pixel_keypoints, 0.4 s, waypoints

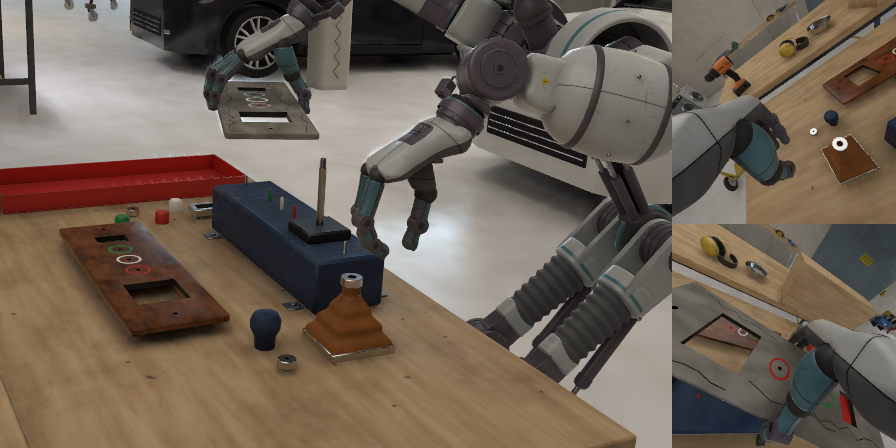R -137 -211 1728, -7 95 30, -98 -1 -18, 119, tips 22 -21 146, 30 143 144, 6 143 146. L 76 20 1271, -6 95 31, 88 -9 46, 32, tips 22 -32 153, 30 -84 155, 5 -84 154. Base. Camera 606, 6 -95 -31

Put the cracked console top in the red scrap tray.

R399217544431317535362307553t500538506i498474508m499484503 L564390500574517501538523499t500500500m500499500 B500500500
